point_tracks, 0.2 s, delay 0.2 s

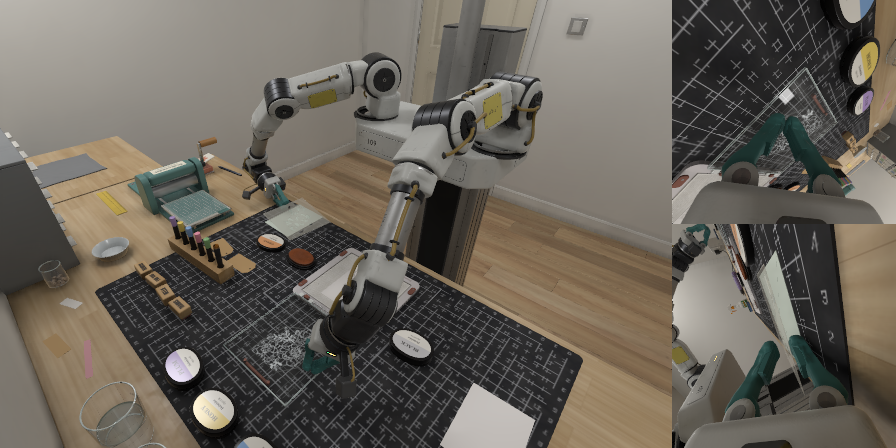R -169 -66 1146, 57 72 -39, -24 60 76, 12. L -40 246 623, -47 70 54, -88 -45 -18, 0. Camera 618, 0 -83 -56
0: (264.4, 177.9, 1.193)
1: (283.4, 199.5, 1.134)
2: (282.2, 205.9, 1.159)
10: (345.1, 326.2, 0.558)
11: (307.0, 360.8, 0.621)
12: (317.1, 365.1, 0.625)

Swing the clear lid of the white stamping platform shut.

0: (259.8, 170.4, 1.201)
1: (278.4, 191.5, 1.142)
2: (277.2, 198.0, 1.167)
10: (345.0, 326.1, 0.558)
11: (307.0, 360.7, 0.621)
12: (317.1, 365.0, 0.625)
